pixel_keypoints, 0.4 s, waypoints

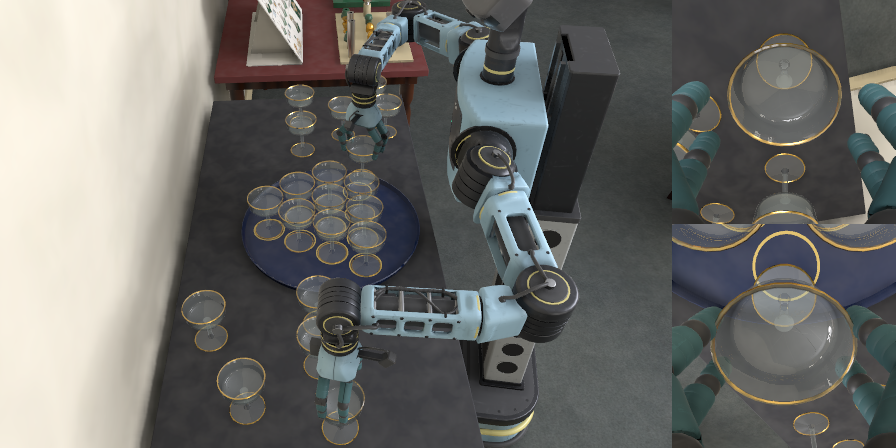R 69 -199 1578, 1 73 69, -89 -31 34, 70, tips 19 -42 131, 19 44 131, -19 43 131, -19 -44 131. L 8 285 1066, 1 73 69, -24 67 -70, 90, tips 18 53 131, 19 -53 132, -19 -53 132, -19 53 131. Base. Camera 1080, -1 -73 -69

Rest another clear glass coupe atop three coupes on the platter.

R523341503535406505509394501t500510500i500483499m500483499r500517499 L503698520496800518510715520t500500500i500501500m500500500r500499501 B500500500
